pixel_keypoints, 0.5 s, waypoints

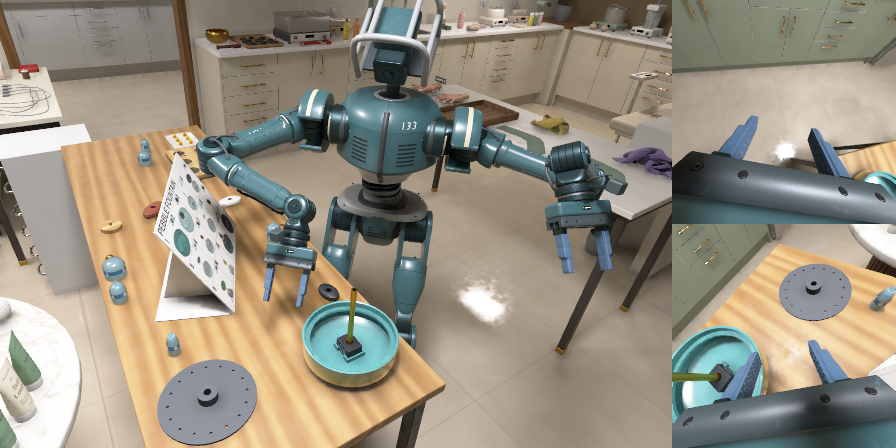R -119 169 998, -17 97 -15, -98 -15 16, 66. L 475 78 836, 8 99 -14, -98 6 -17, 70. Base. Camera 820, 5 -84 -55

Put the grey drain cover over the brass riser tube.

R391627410398721407359708408 L738468500 B500500500
